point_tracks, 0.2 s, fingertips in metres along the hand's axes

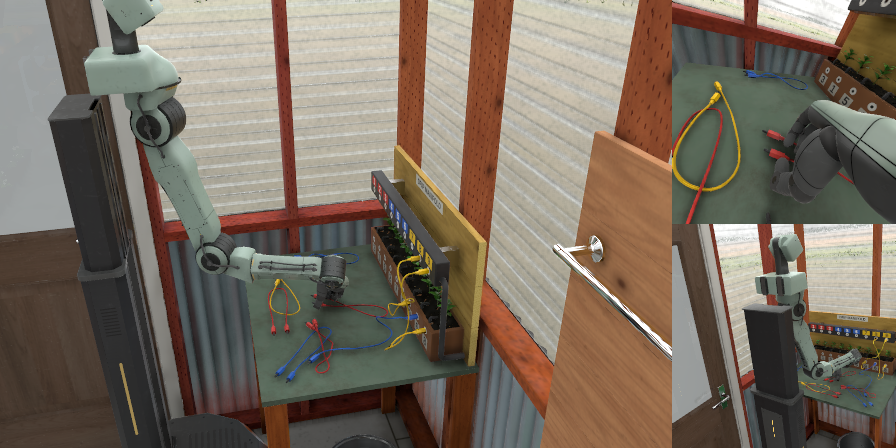R -46 249 1954, -29 79 54, 38 -42 82, 11, tips 22 35 129, 23 78 130, 8 52 90, -14 49 79. Base. Camera 1121, -2 -89 -45
0: (331.5, 273.1, 1.889)
1: (318.6, 303.6, 1.941)
2: (322.5, 298.4, 1.967)
3 thumb: (0.022, 0.035, 0.129)
4 index: (0.023, 0.078, 0.130)
5 middle: (0.008, 0.052, 0.090)
6 ring: (-0.014, 0.049, 0.079)
base: (0.000, 0.000, 0.000)

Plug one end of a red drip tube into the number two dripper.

0: (331.3, 275.6, 1.901)
1: (318.5, 306.0, 1.952)
2: (322.2, 300.8, 1.978)
3 thumb: (0.022, 0.034, 0.129)
5 middle: (0.007, 0.052, 0.089)
6 ring: (-0.014, 0.048, 0.079)
